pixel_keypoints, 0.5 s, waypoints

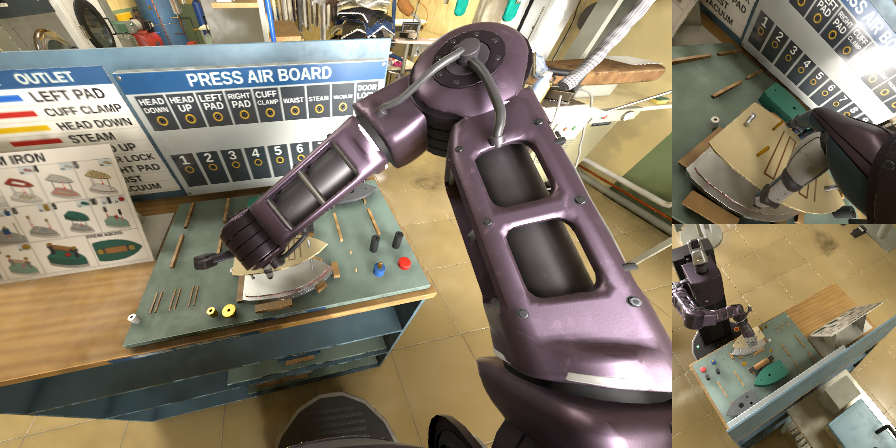R -138 59 467, -5 65 76, -20 -75 63, 81, tips 14 -12 102, 18 93 103, 3 90 107, -11 88 102, -29 100 76. Base. Head -6 47. Camera 519, 0 -68 -73

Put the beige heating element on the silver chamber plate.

R432527650442600635440546611t499509502i500499500m500498500r501495501l500500500 B500500500
